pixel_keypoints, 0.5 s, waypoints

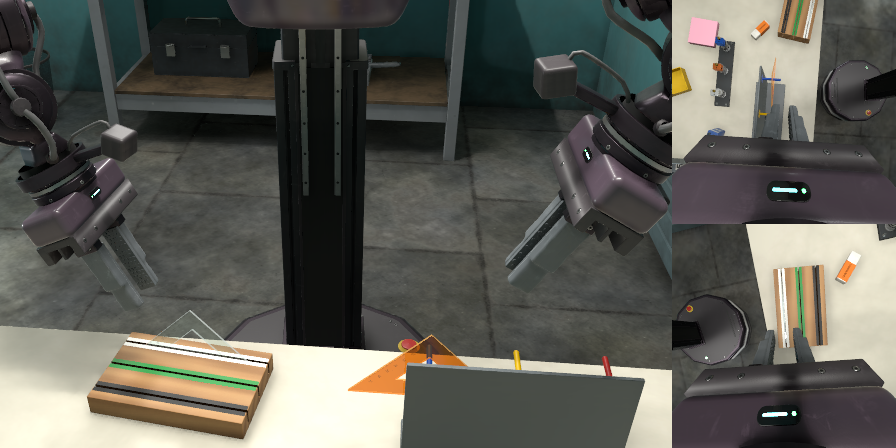R -202 64 745, 43 81 40, -21 52 -83, 26. L 155 36 602, -49 71 51, 9 -53 84, 13. Camera 548, 0 -85 -53

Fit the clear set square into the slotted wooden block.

R268521533340639529323681531 L787399500684547500689582500
